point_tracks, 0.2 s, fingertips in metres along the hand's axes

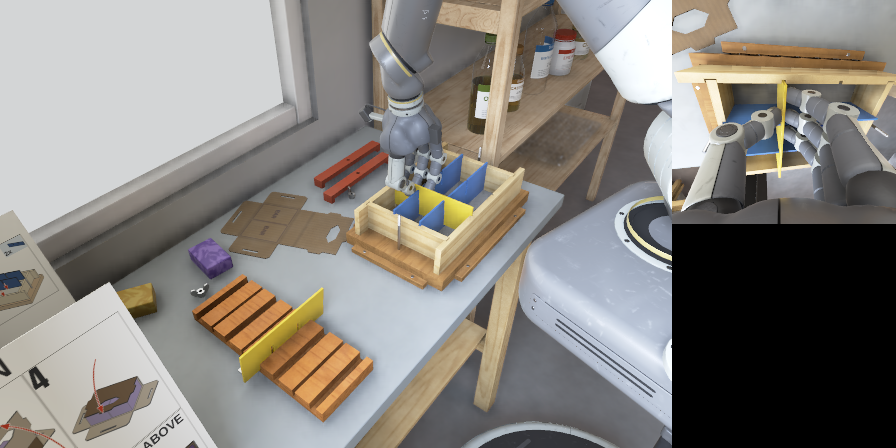R 151 -81 1002, 17 69 71, 64 -62 45, 0, tips 0 -13 175, 30 8 178, 0 8 177, -30 8 178. Camera 675, -6 -78 -62
0: (407.8, 132.1, 0.917)
1: (409.4, 184.8, 0.998)
2: (415.2, 178.8, 1.007)
3 thumb: (0.000, -0.013, 0.175)
4 index: (0.030, 0.008, 0.178)
5 middle: (0.000, 0.008, 0.177)
6 ring: (-0.030, 0.008, 0.178)

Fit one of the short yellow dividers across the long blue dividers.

0: (407.7, 136.1, 0.922)
1: (409.2, 188.2, 1.003)
2: (415.0, 182.2, 1.012)
3 thumb: (0.000, 0.004, 0.167)
4 index: (0.030, -0.003, 0.173)
5 middle: (0.000, 0.001, 0.174)
6 ring: (-0.030, -0.003, 0.174)
